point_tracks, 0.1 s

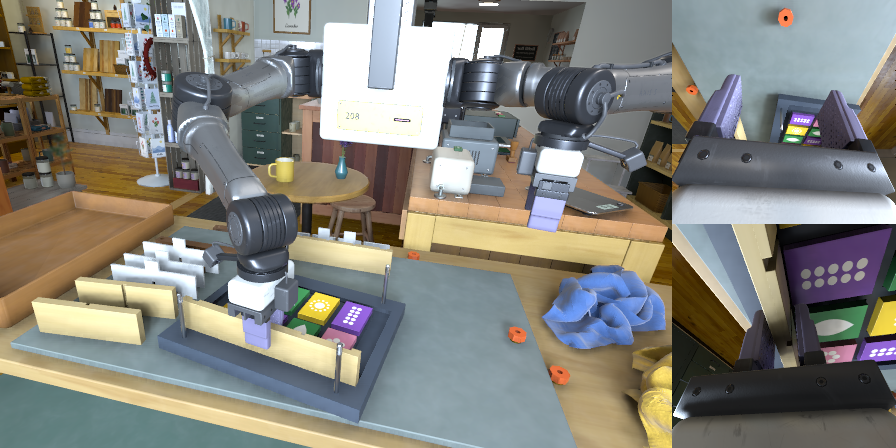R -107 159 584, -5 92 39, 38 -34 86, 23. L 317 -18 610, -6 92 39, -38 34 -86, 77. Base. Camera 454, 6 -92 -39
0: (261.7, 258.3, 0.538)
1: (255.0, 338.8, 0.566)
2: (270.7, 321.9, 0.603)
10: (561.5, 133.1, 0.563)
11: (542.3, 222.0, 0.568)
12: (537.7, 202.2, 0.651)
base: (0.000, 0.000, 0.000)

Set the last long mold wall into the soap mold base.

0: (261.6, 252.5, 0.534)
1: (254.8, 333.7, 0.562)
2: (270.6, 317.0, 0.599)
